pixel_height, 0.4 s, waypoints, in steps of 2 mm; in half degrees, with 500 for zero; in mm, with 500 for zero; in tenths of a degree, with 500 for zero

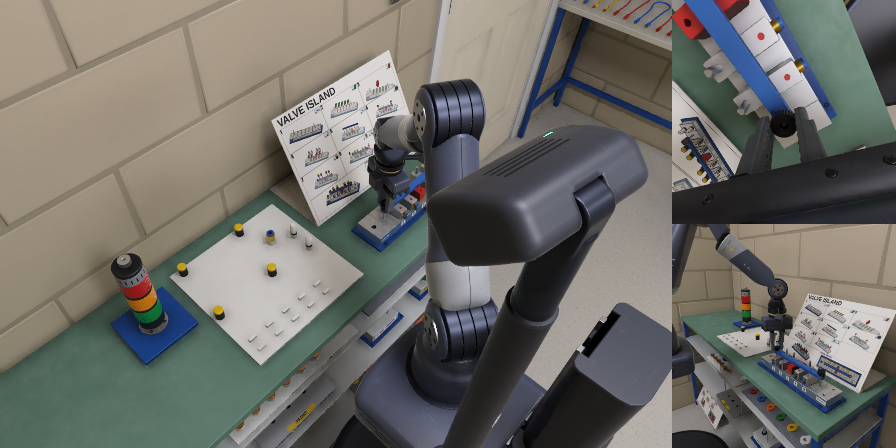R 124 1008 927, 0 100 0, 50 0 -86, 24. Base. Camera 1904, 0 76 65, 100 0 0

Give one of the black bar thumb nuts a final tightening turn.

R385202448500502500515 B500500500
